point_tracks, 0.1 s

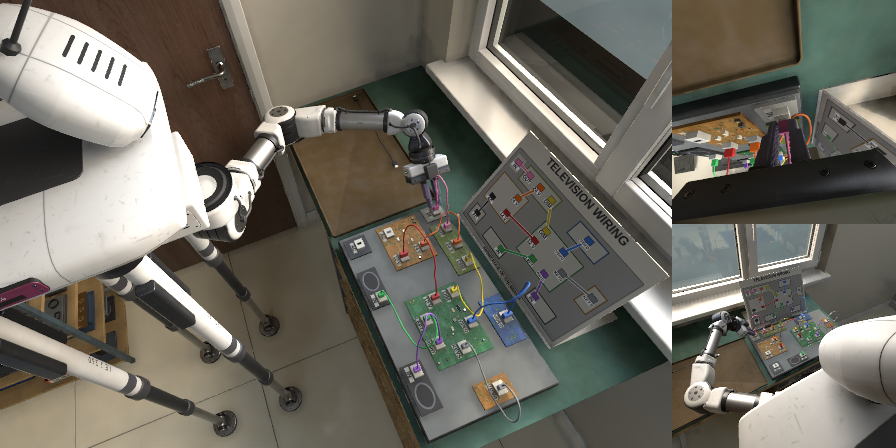R 273 -61 1125, 30 91 29, 93 -34 10, 14. Base. Camera 1006, -11 -54 -83
0: (422.9, 159.9, 1.090)
1: (427.6, 203.2, 1.123)
2: (438.7, 199.0, 1.127)
base: (0.000, 0.000, 0.000)

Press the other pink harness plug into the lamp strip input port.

0: (423.1, 162.4, 1.096)
1: (429.6, 204.4, 1.132)
2: (436.1, 202.0, 1.134)
